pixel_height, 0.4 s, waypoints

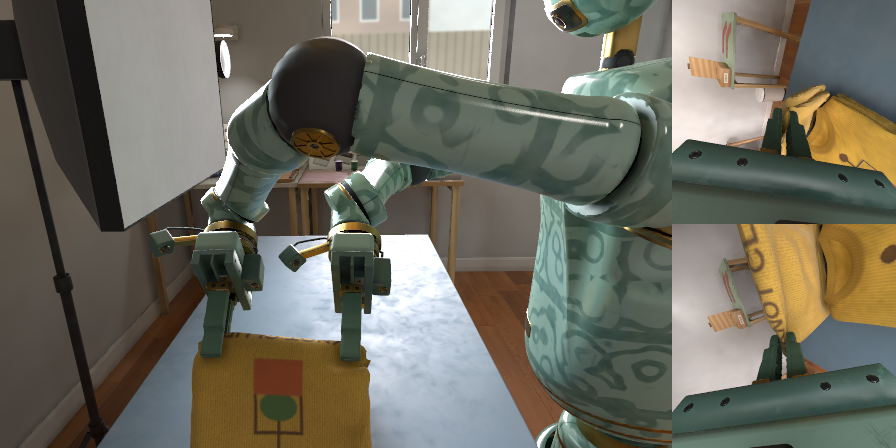R 10 269 399, -6 56 -83, 2 83 56, 8. L -138 266 405, 2 56 -83, 1 83 56, 8. Base. Camera 461, -1 30 95, 100 2 0

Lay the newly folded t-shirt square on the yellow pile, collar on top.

R351356115502500501499 L243353118503501501499 B500500500
